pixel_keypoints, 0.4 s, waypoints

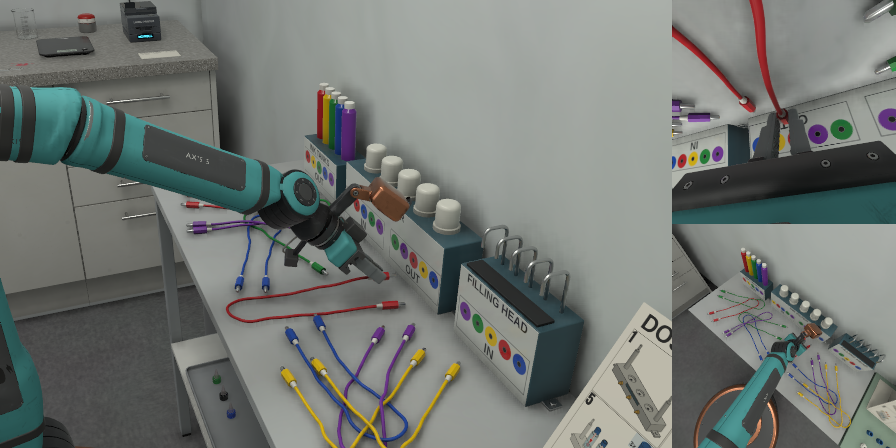R 72 87 1268, 68 57 47, -22 -45 87, 13. Camera 710, 2 -89 -46

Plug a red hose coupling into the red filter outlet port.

R504489472549545489544537479
